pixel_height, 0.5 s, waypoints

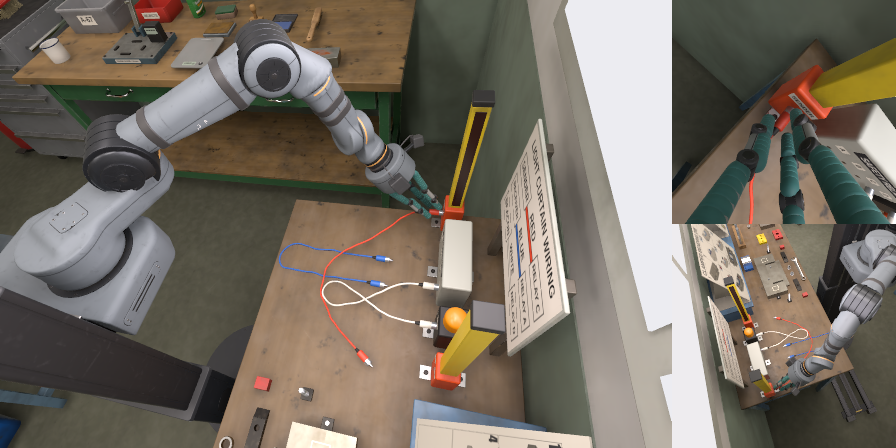R 145 724 504, 59 80 -13, 77 -61 -18, 24. Base. Camera 794, -11 83 54, 99 13 0

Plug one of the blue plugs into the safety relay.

R404212098499502500514
